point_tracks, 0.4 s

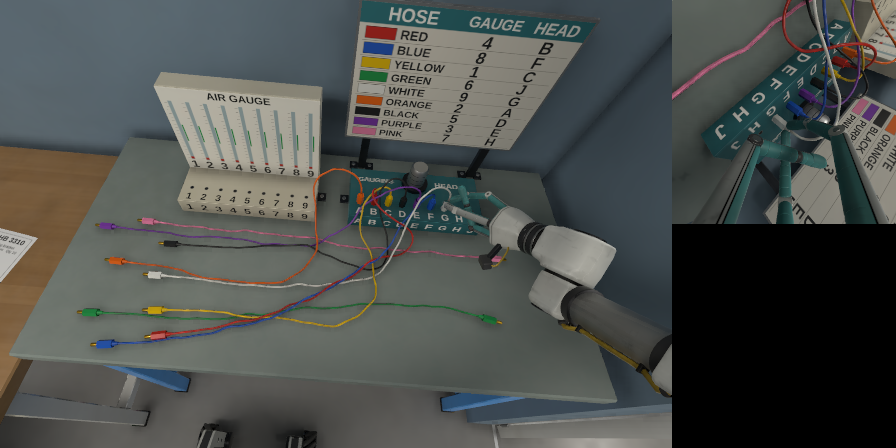R 266 -43 781, -41 -32 85, -21 -88 -43, 36, tips 0 53 154, 7 7 200, -8 7 201. Base. Camera 692, 6 -53 -84
0: (490.9, 221.0, 0.679)
1: (450.2, 215.3, 0.794)
2: (448.7, 193.4, 0.769)
3: (0.000, 0.053, 0.154)
4: (0.007, 0.007, 0.200)
5: (-0.008, 0.007, 0.201)
base: (0.000, 0.000, 0.000)

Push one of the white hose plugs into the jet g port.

0: (491.0, 218.5, 0.676)
1: (450.2, 212.6, 0.790)
2: (448.7, 192.2, 0.767)
3: (0.000, 0.054, 0.154)
4: (-0.005, 0.006, 0.195)
5: (0.005, 0.004, 0.197)
